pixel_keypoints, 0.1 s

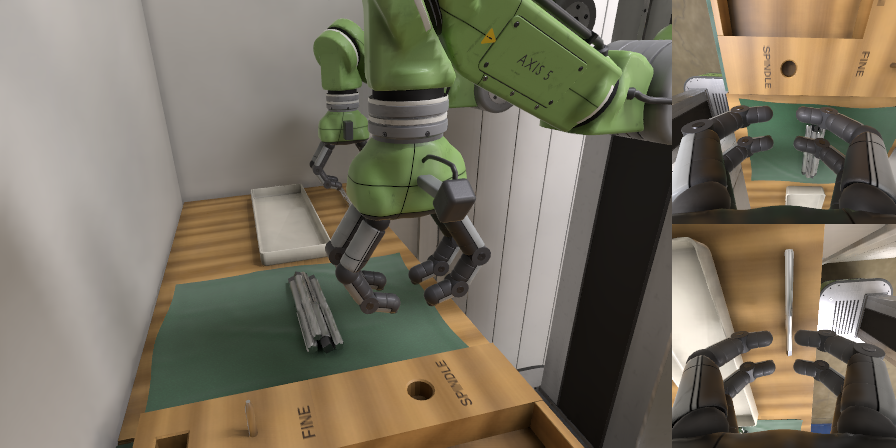R 18 -72 847, 4 92 39, 98 -11 15, 21, tips 18 -18 130, 18 18 130, -18 18 131, -18 -18 130. L 62 67 394, 5 91 40, -97 13 -18, 22, tips 18 19 131, 18 -19 130, -18 -19 130, -18 19 130. Base. Camera 314, -5 -92 -40

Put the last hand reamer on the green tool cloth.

R508348530499439529521437530t500500500i500500500m500500500r500500500 L569419500543615499590603501t500500500i500499500m500499500r500501500 B500500500
